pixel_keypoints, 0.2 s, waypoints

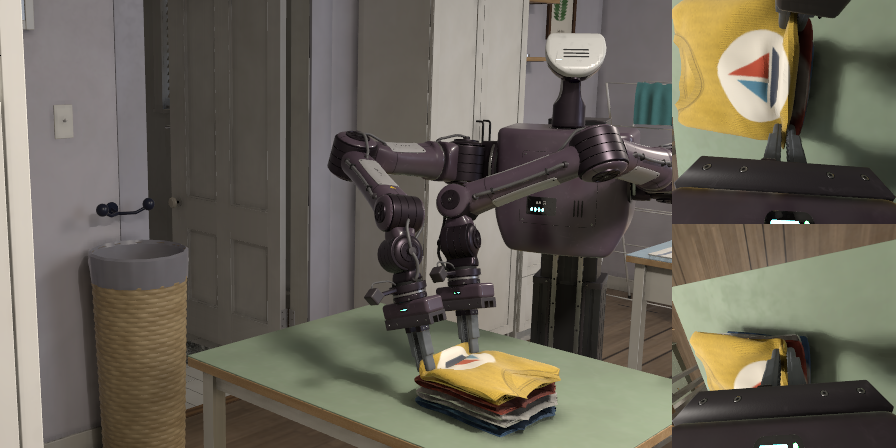R 164 258 1699, 22 97 -5, -68 19 71, 8. L 261 240 1800, 8 99 -10, -69 13 71, 7. Base. Camera 1455, 1 -98 -19

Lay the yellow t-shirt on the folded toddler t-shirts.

R573613502591707503583708501 L626591502628682501635682503 B500500500
